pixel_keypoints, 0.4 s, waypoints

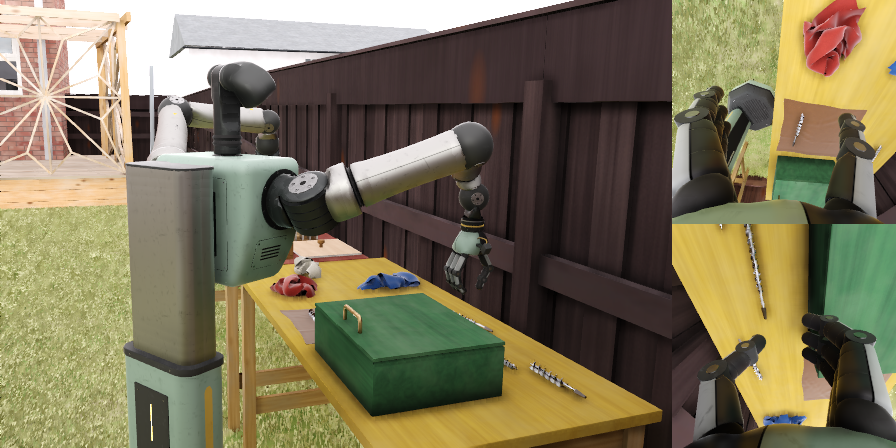R 350 159 1654, -1 98 19, -95 5 -31, 42, tips 0 -31 145, 23 29 146, 0 29 146, -23 29 146. L -223 -28 2048, -2 99 17, 92 -5 38, 126, tips 0 76 145, 23 -74 147, 0 -74 147, -23 -74 147. Base. Camera 634, 1 -98 -18

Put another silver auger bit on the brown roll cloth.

R659535476668601477645605475t500500500i500500500m500500500r500500500 L431431500 B500500500
